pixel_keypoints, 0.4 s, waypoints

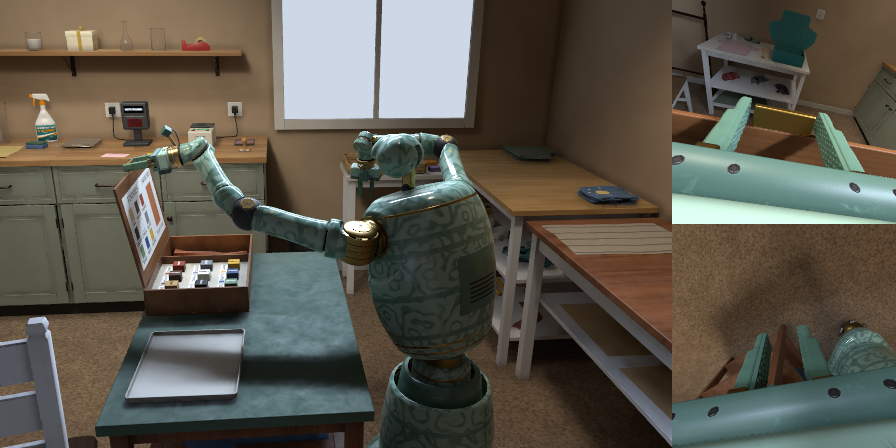R 116 -111 2313, 3 87 48, 96 10 -25, 30. L -614 -178 1807, -98 19 -4, -10 -33 94, 68. Base. Camera 834, 1 -94 -33

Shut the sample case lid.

R529412500 L335399500298406497292414503 B500500500
